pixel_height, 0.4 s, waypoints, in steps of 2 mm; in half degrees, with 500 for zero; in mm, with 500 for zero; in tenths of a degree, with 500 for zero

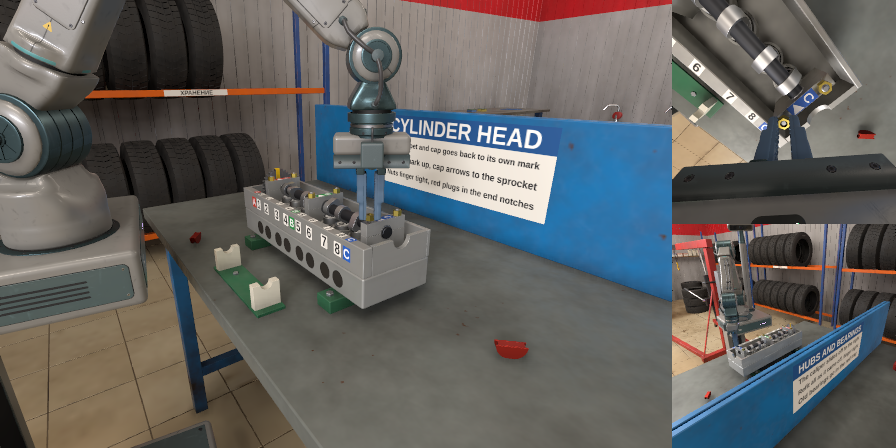R 52 188 572, 1 100 0, 100 -1 -5, 12. Base. Camera 1156, 0 34 94, 100 1 0

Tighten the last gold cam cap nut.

R370210484501610499488 B500500500
